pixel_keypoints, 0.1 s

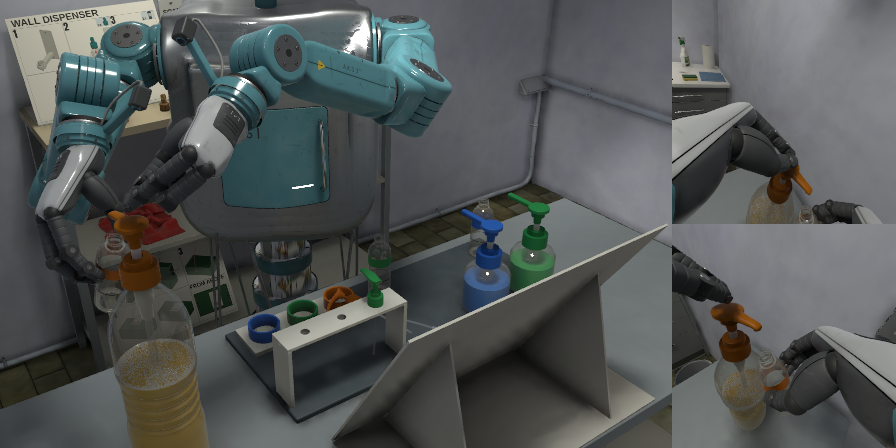R -260 44 810, 48 86 16, -60 46 -66, 31, tips 16 22 124, 24 69 125, 6 68 125. L -201 -24 714, -77 64 6, -31 -45 84, 0, tips 15 -39 125, 17 -51 125, 6 -44 69. Base. Camera 707, -2 -88 -48

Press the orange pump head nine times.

R217422485287550484260573496t502524493i499488497m500490497 L389357502t500496498i500504499m500500500 B500500500
